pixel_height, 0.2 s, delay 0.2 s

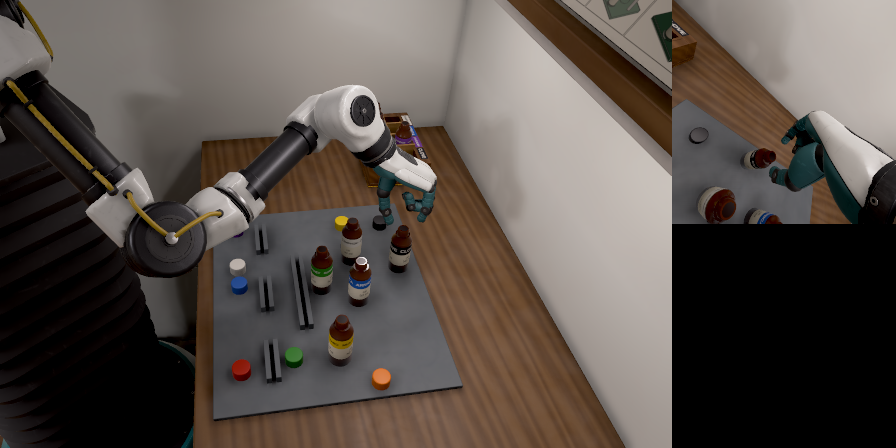R 136 605 692, 3 99 -16, 99 0 15, 25, tips 15 19 124, 15 75 125, 6 43 74, -9 40 66, -21 39 59. Base. Camera 735, 2 67 74, 100 -3 0

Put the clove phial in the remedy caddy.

R404220118500500500493t500505500i500495500m500500499r500500500l500500500 B500500500
